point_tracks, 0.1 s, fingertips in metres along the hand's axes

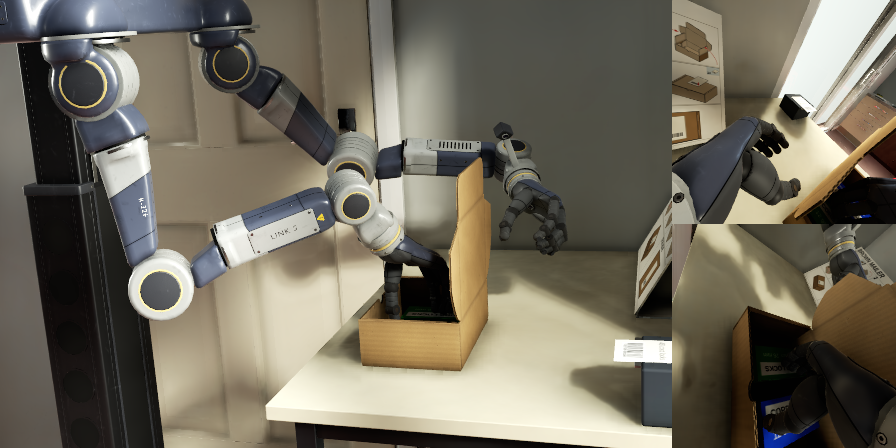R 129 140 1432, 12 98 16, 80 -20 56, 74, tips 14 1 124, 21 90 125, 4 91 125, -12 91 122, -27 90 109. L 308 19 1488, -50 67 -55, -78 -7 62, 47, tips 15 -16 124, 21 -78 126, 4 -77 125, -12 -78 122, -27 -80 109. Base. Camera 498, -7 -97 -21
0: (408.1, 237.2, 1.412)
1: (393.9, 318.5, 1.405)
2: (438.4, 303.8, 1.458)
3 thumb: (0.014, 0.001, 0.124)
4 index: (0.021, 0.090, 0.125)
5 middle: (0.004, 0.091, 0.125)
6 ring: (-0.012, 0.091, 0.122)
7 little: (-0.027, 0.090, 0.109)
10: (548.9, 187.3, 1.554)
11: (503.8, 232.7, 1.508)
12: (540.5, 235.9, 1.467)
13 thumb: (0.015, -0.016, 0.124)
14 index: (0.021, -0.078, 0.126)
15 middle: (0.004, -0.077, 0.125)
16 ring: (-0.012, -0.078, 0.122)
17 little: (-0.027, -0.080, 0.109)
base: (0.000, 0.000, 0.000)

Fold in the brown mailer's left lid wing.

0: (408.1, 244.2, 1.414)
1: (393.4, 325.3, 1.407)
2: (437.2, 311.2, 1.459)
3 thumb: (0.016, 0.005, 0.125)
4 index: (0.021, 0.091, 0.125)
7 little: (-0.027, 0.093, 0.108)
10: (549.0, 187.7, 1.554)
11: (503.8, 233.1, 1.509)
12: (540.6, 236.4, 1.467)
16 ring: (-0.012, -0.079, 0.122)
